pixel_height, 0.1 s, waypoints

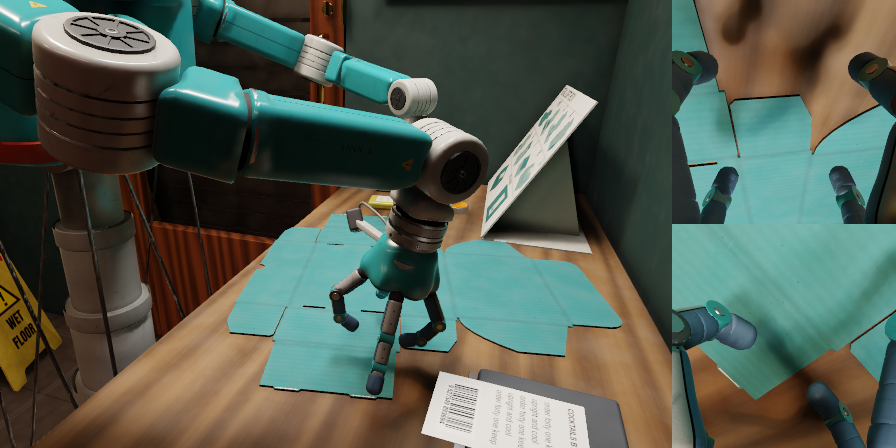R 50 306 449, -24 97 4, 96 24 -12, 47, tips 0 -30 111, 90 0 114, 0 30 111, -92 0 112. L 169 291 844, 13 98 -17, 79 1 61, 101, tips 0 57 123, 58 0 123, 0 -57 123, -57 0 124. Base. Camera 340, 0 35 94, 100 -1 0

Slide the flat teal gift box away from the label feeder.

R384345027500500503499i505500496m500500500r496500496 L424212044499500499501i500500500m500500499r500500500 B499500500
